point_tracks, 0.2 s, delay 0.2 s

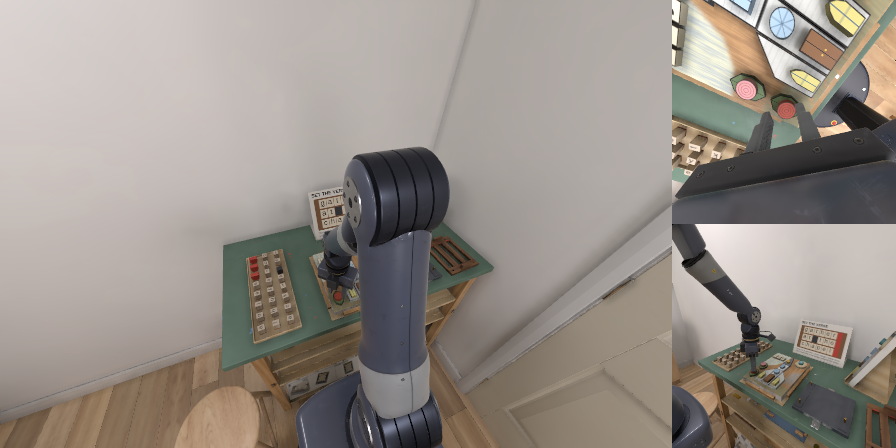R 5 218 721, 0 76 65, 91 26 -31, 35. Base. Camera 702, 0 -76 -65
0: (336.7, 267.1, 0.643)
1: (328.8, 287.6, 0.729)
2: (344.4, 293.7, 0.713)
base: (0.000, 0.000, 0.000)

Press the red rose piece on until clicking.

0: (330.8, 267.5, 0.657)
1: (323.8, 287.7, 0.743)
2: (339.0, 293.6, 0.726)
